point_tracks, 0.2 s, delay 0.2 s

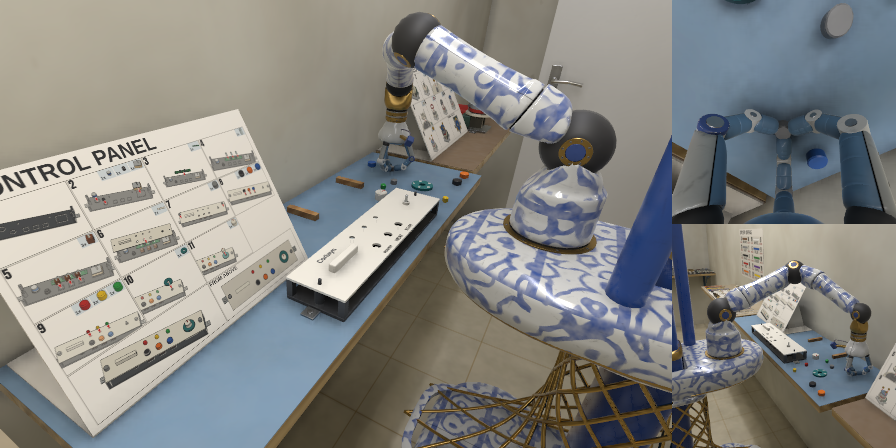R 163 -160 1211, -3 88 47, -98 -12 15, 13, tips 0 -15 131, 12 7 130, -12 7 131. Base. Camera 433, 3 -88 -48
0: (393.8, 129.3, 1.154)
1: (395.3, 169.8, 1.208)
2: (384.2, 168.7, 1.213)
3: (0.000, -0.015, 0.131)
4: (0.012, 0.007, 0.130)
5: (-0.012, 0.007, 0.131)
base: (0.000, 0.000, 0.000)

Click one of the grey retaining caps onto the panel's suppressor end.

0: (394.6, 116.0, 1.128)
1: (393.8, 157.8, 1.184)
2: (386.9, 157.1, 1.186)
3: (0.000, -0.010, 0.128)
4: (0.006, 0.003, 0.125)
5: (-0.006, 0.003, 0.126)
